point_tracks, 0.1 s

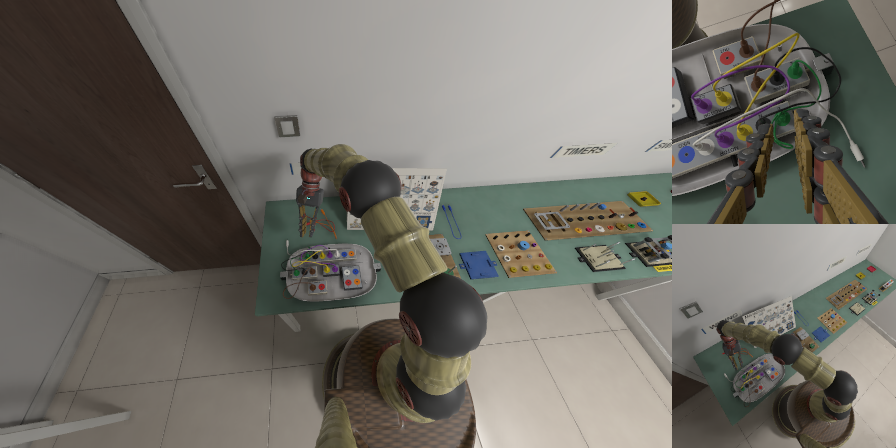R -114 29 894, -12 89 44, -97 -19 12, 20. Base. Camera 933, 0 -55 -83
0: (308.4, 202.3, 0.840)
1: (311.2, 231.3, 0.891)
2: (301.5, 229.3, 0.896)
base: (0.000, 0.000, 0.000)

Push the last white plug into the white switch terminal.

0: (294.7, 201.8, 0.830)
1: (303.1, 228.3, 0.897)
2: (292.9, 228.7, 0.895)
